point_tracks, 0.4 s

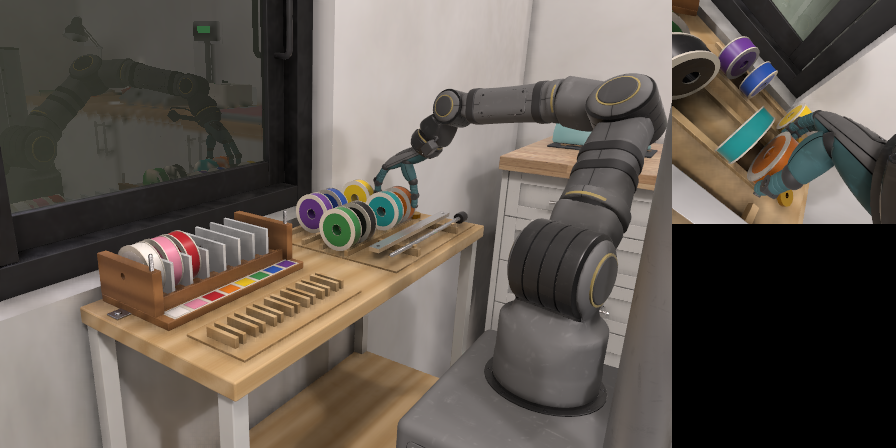R 123 -51 1115, -2 95 30, -81 -19 55, 70, tips 13 -2 105, 18 81 105, 3 81 105. Base. Camera 322, 2 -95 -30
0: (398.4, 139.1, 1.079)
1: (415.1, 201.8, 1.090)
2: (376.3, 194.5, 1.140)
3: (0.013, -0.002, 0.105)
4: (0.018, 0.081, 0.105)
5: (0.003, 0.081, 0.105)
base: (0.000, 0.000, 0.000)

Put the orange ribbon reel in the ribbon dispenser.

0: (399.1, 122.9, 1.069)
1: (412.4, 185.7, 1.085)
2: (380.1, 180.2, 1.126)
3: (0.013, 0.015, 0.106)
4: (0.018, 0.070, 0.106)
5: (0.003, 0.076, 0.105)
